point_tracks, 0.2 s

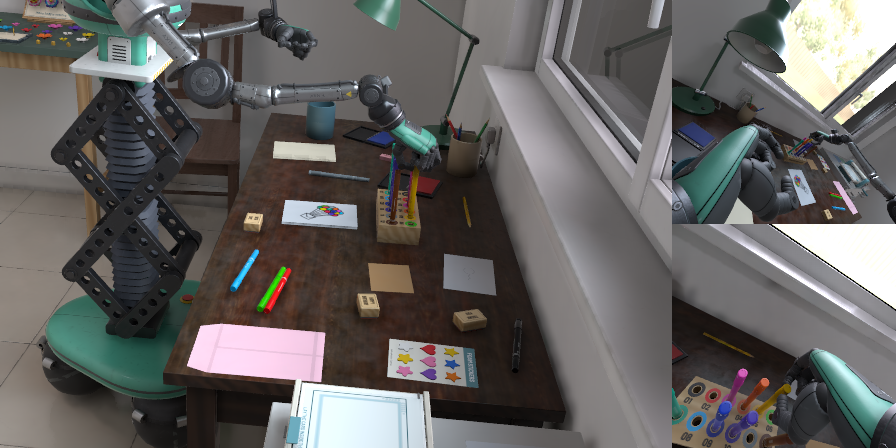R 176 -110 1668, 0 82 57, 99 9 -13, 2, tips 18 34 106, 18 57 108, 6 45 62, -10 42 56, -22 42 51. L -110 -480 2085, -7 58 -81, -100 -10 2, 14, tips 17 -26 107, 18 -67 108, 6 -44 74, -10 -40 66, -22 -39 59. Base. Camera 780, 8 -89 -44
0: (419.3, 122.7, 1.600)
1: (411.0, 171.9, 1.669)
2: (421.2, 172.7, 1.666)
3: (0.018, 0.034, 0.106)
4: (0.018, 0.057, 0.108)
5: (0.006, 0.045, 0.062)
6: (-0.010, 0.042, 0.056)
7: (-0.022, 0.042, 0.051)
10: (299.4, 29.7, 2.182)
11: (288.2, 45.9, 2.086)
12: (300.7, 47.1, 2.085)
13: (0.017, -0.026, 0.107)
14: (0.018, -0.067, 0.108)
15: (0.006, -0.044, 0.074)
16: (-0.010, -0.040, 0.066)
17: (-0.022, -0.039, 0.059)
base: (0.000, 0.000, 0.000)

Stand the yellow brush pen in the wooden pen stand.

0: (419.0, 124.7, 1.602)
1: (411.3, 173.8, 1.671)
2: (420.5, 174.5, 1.668)
3: (0.019, 0.042, 0.102)
4: (0.020, 0.047, 0.103)
7: (-0.021, 0.041, 0.051)
10: (299.3, 29.8, 2.182)
11: (288.1, 46.0, 2.086)
12: (300.6, 47.1, 2.085)
15: (0.006, -0.043, 0.073)
